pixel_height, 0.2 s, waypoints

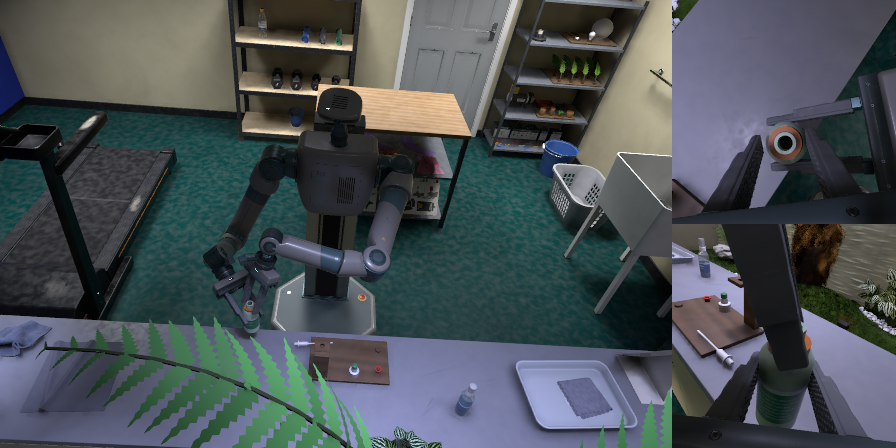R -199 1260 949, 60 38 -71, -76 0 -65, 53. L -204 1203 957, -27 93 -24, -66 0 75, 52. Base. Camera 1388, 5 65 76, 100 -7 0

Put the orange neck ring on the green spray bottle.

R252316129500500500490 L251298209
